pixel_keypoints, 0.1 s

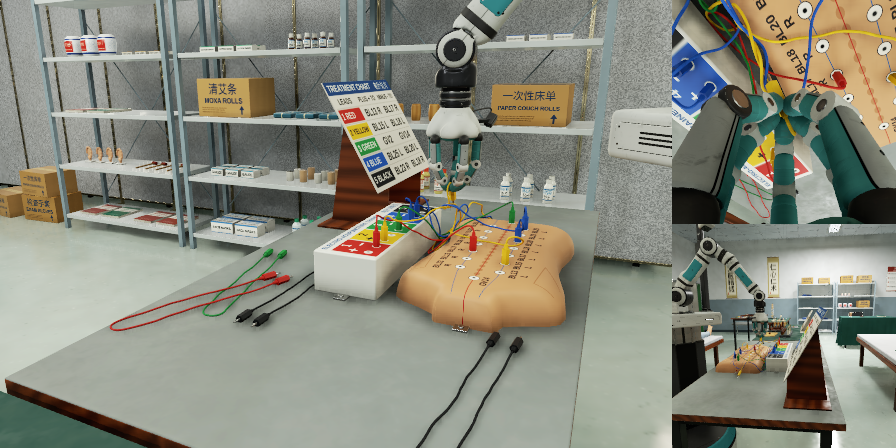R 230 -81 1078, 2 96 28, -40 26 -88, 8, tips 0 -14 146, 11 -4 147, 7 9 147, -6 9 147, -11 -4 147. Base. Camera 395, -1 -96 -27

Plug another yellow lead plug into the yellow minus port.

R603345489600436486601439491t500504497i491503495m493491494r506491494l510504495 B500500500
